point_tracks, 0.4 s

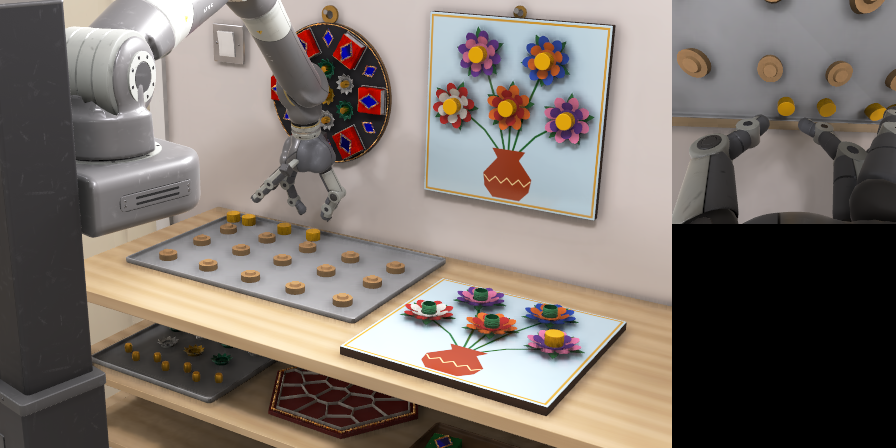R -49 -34 2110, 6 86 51, -86 -22 47, 39, tips 0 -32 176, 30 125 157, 0 30 178, -30 125 157. Base. Camera 1527, 1 -95 -32
0: (307.7, 156.8, 2.048)
1: (324.0, 209.8, 2.096)
2: (300.6, 204.0, 2.123)
3: (0.000, -0.032, 0.176)
4: (0.030, 0.125, 0.157)
5: (0.000, 0.030, 0.178)
6: (-0.030, 0.125, 0.157)
base: (0.000, 0.000, 0.000)

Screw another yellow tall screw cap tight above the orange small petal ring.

0: (306.7, 163.2, 2.061)
1: (323.0, 215.5, 2.110)
2: (299.9, 209.6, 2.137)
4: (0.030, 0.126, 0.156)
